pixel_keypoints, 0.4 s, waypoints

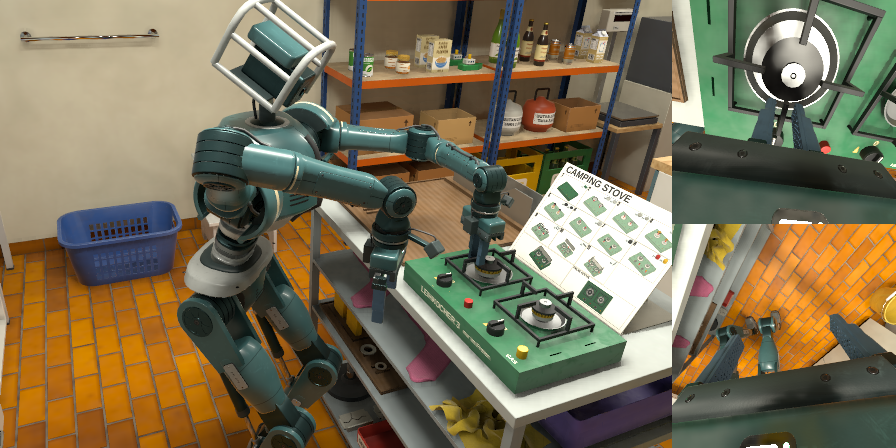R 92 140 1119, -4 89 45, -28 42 -86, 110. L 347 82 1470, -4 89 46, 40 43 -81, 22. Base. Camera 1662, 4 -89 -45

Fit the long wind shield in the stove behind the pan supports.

R553526500 L643450523641521523631509523 B500500500
